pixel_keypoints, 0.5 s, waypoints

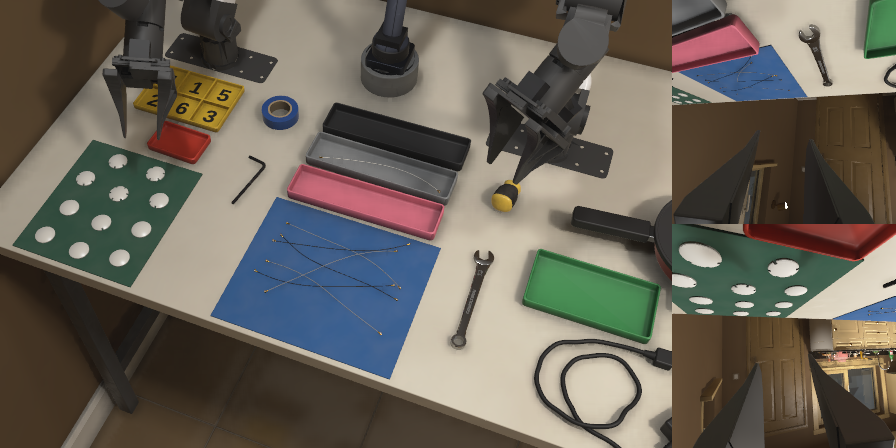R -294 -141 1239, -3 99 -11, 99 5 12, 47. L 232 -78 1110, -59 78 20, 61 60 -52, 46. Camera 1012, -1 -59 -81

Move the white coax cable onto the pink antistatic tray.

R338238486340358499368351505 L711305502655414527641384520
